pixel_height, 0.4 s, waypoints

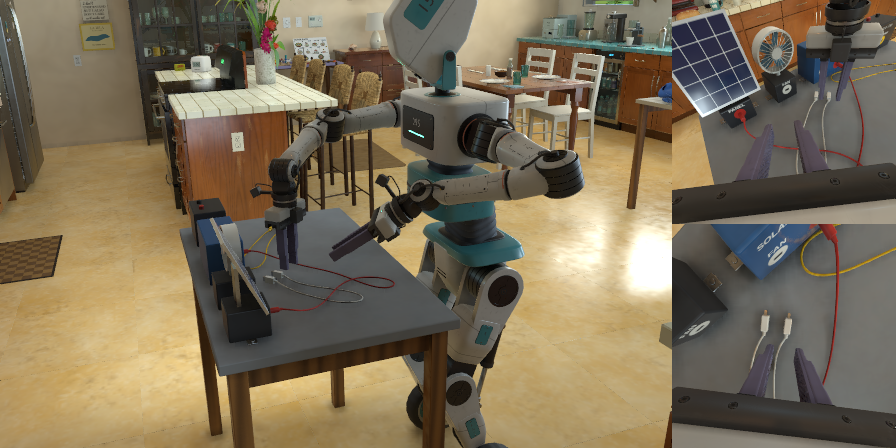R -150 682 1595, 0 100 1, 49 -1 87, 34. L -16 590 1436, -81 58 14, 17 0 99, 34. Base. Camera 736, -1 34 94, 100 3 0

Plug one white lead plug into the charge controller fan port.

R272266028499499500500 L336251145 B500500500
